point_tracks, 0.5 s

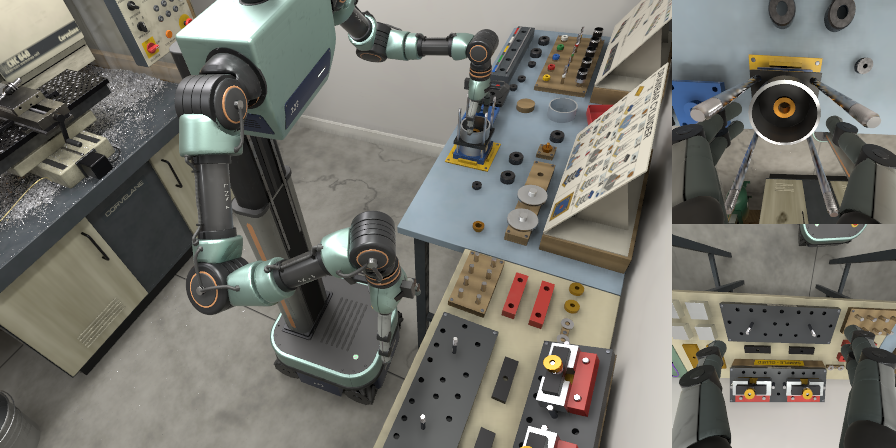R 117 180 855, 26 66 70, 39 -74 55, 126, tips 0 -75 146, 12 74 147, -12 74 147. L 429 -321 1400, 15 66 74, -49 70 -52, 94, tips 0 57 145, 12 -54 147, -12 -54 147. Base. Camera 1866, -15 -66 -74
0: (385.8, 283.2, 0.771)
1: (385.0, 354.8, 0.815)
2: (409.3, 287.6, 0.896)
3: (0.000, -0.075, 0.146)
4: (0.012, 0.074, 0.147)
5: (-0.012, 0.074, 0.147)
10: (478.3, 83.5, 1.312)
11: (469.1, 129.1, 1.370)
12: (481.3, 107.5, 1.430)
13: (0.000, 0.057, 0.145)
14: (0.012, -0.054, 0.147)
15: (-0.012, -0.054, 0.147)
base: (0.000, 0.000, 0.000)

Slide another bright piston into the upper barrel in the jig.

0: (385.9, 283.3, 0.771)
1: (385.1, 354.9, 0.815)
2: (409.5, 287.7, 0.896)
10: (479.0, 76.9, 1.297)
11: (470.8, 121.2, 1.361)
12: (480.8, 103.6, 1.410)
13: (0.000, 0.043, 0.145)
14: (0.012, -0.042, 0.147)
15: (-0.012, -0.042, 0.147)
